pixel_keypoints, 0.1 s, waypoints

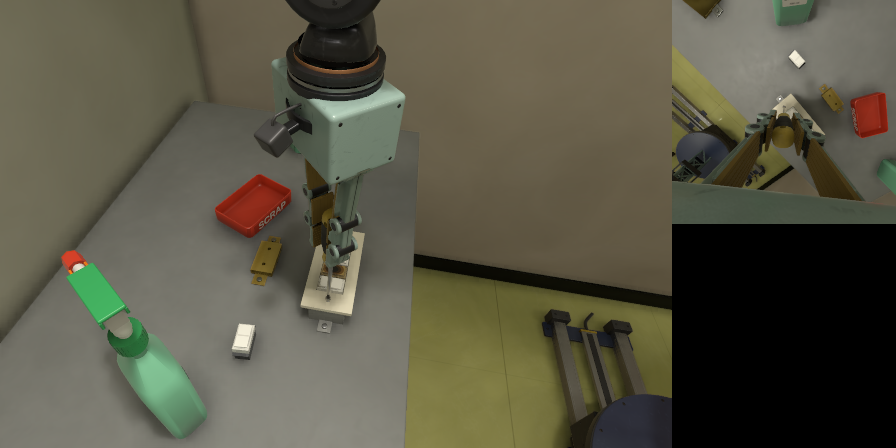R -9 23 546, -4 67 74, -53 -64 56, 31. Base. Camera 631, 5 -67 -74

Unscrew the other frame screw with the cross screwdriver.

R497428501501529524487522480
